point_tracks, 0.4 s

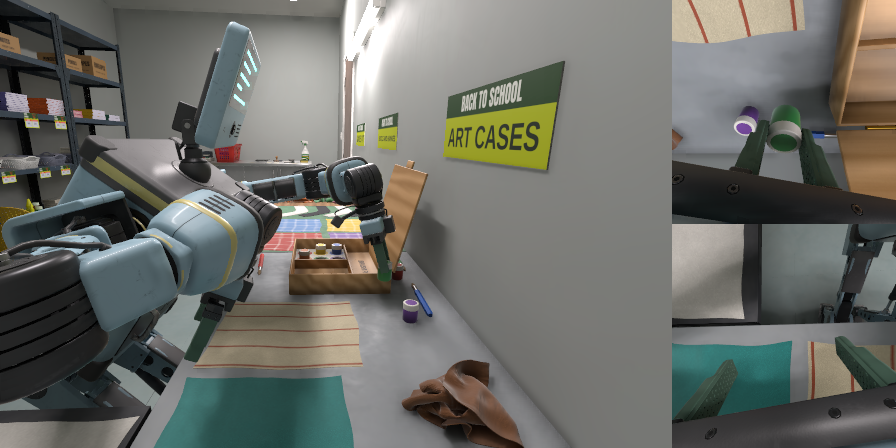R -224 176 570, -45 89 9, -26 -22 94, 110. L 118 98 839, 27 95 17, 23 -23 94, 34. Base. Camera 398, 2 -97 -23
0: (228.6, 266.0, 0.559)
1: (192.6, 353.4, 0.508)
2: (201.4, 312.2, 0.631)
10: (371.4, 216.2, 0.819)
11: (385.1, 259.9, 0.865)
12: (382.9, 267.6, 0.814)
base: (0.000, 0.000, 0.000)

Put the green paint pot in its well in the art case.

0: (228.8, 266.0, 0.560)
1: (192.8, 353.4, 0.509)
2: (201.6, 312.2, 0.631)
10: (354.6, 205.7, 0.875)
11: (367.6, 247.0, 0.922)
12: (366.1, 253.3, 0.874)
